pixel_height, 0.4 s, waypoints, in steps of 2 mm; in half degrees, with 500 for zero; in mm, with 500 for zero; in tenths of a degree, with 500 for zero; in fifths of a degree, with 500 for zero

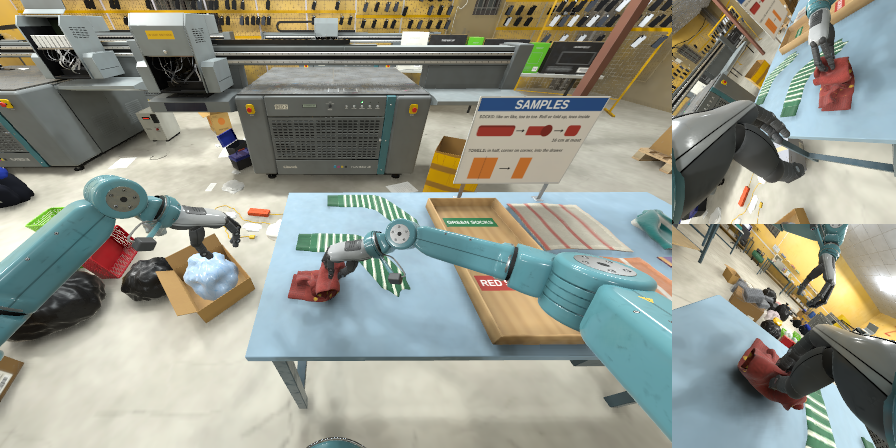R -7 501 357, -28 96 4, -95 -29 15, 4, tips 14 32 125, 22 51 126, 1 52 126. L -280 411 369, 0 100 0, -73 0 -68, 46, tips 15 -16 125, 21 -77 125, 5 -77 125. Base. Head 0 42. Camera 1384, 0 67 74, 100 0 0

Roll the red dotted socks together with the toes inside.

R322270448498497485496t505540481i496472485m504487493 L221247486500500500501i500500500 B500500500 E501499
